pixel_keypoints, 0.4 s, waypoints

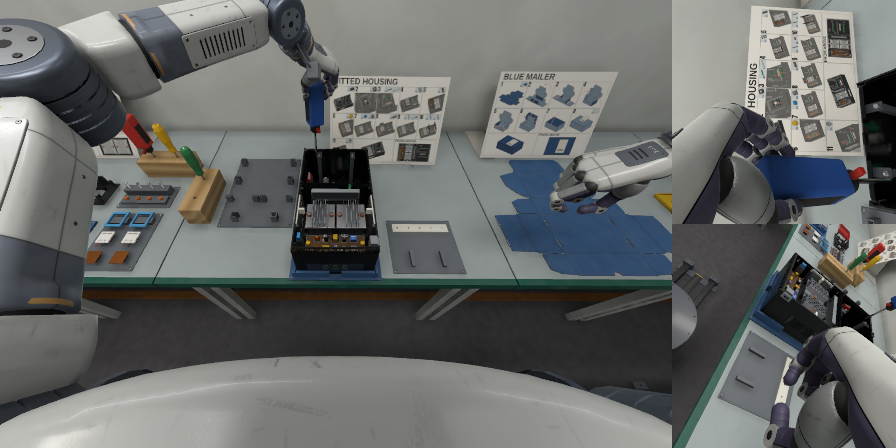R 431 -23 426, 0 58 82, -100 -7 5, 9, tips 17 30 107, 18 64 108, 6 44 74, -10 40 66, -21 39 60. L -49 -333 592, -24 25 94, -84 43 -33, 36, tips 8 -19 124, 22 -69 125, 5 -71 125, -12 -73 122, -29 -66 109. Base. Head 0 54. Camera 609, 0 -58 -81

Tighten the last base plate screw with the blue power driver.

R796403502738481501718480502t500499500i500500500m500500500r500500500l500500500 L492237491475307497489301488t506463488i499517495m501511496r499507499l501501500 B500500500 E500500
